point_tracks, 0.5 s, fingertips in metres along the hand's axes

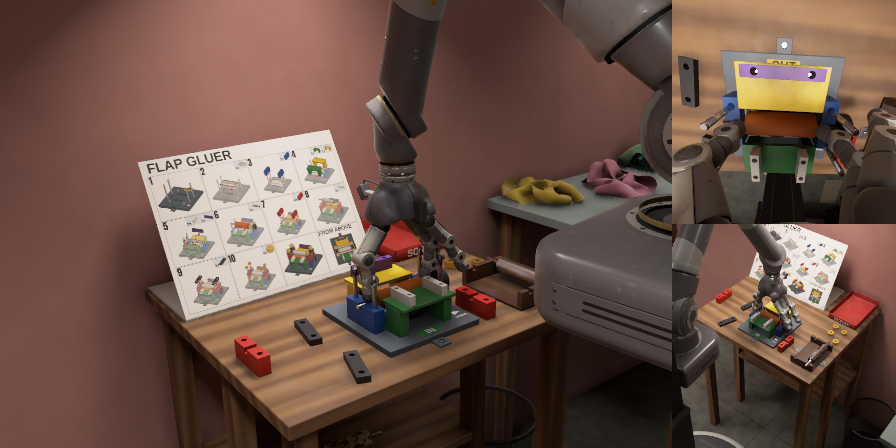R 109 93 1197, 5 95 32, 83 -22 51, 93, tips 0 -64 176, 30 112 167, 0 53 178, -30 114 165. Base. Camera 547, -4 -95 -32
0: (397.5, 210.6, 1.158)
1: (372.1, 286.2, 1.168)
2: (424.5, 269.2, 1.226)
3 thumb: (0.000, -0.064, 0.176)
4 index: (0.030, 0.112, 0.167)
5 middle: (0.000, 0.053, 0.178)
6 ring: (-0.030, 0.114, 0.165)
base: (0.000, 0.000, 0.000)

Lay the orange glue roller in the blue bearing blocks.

0: (396.9, 210.8, 1.158)
1: (370.7, 286.9, 1.167)
2: (425.7, 268.5, 1.227)
3 thumb: (0.000, -0.067, 0.176)
4 index: (0.030, 0.112, 0.168)
5 middle: (0.000, 0.056, 0.178)
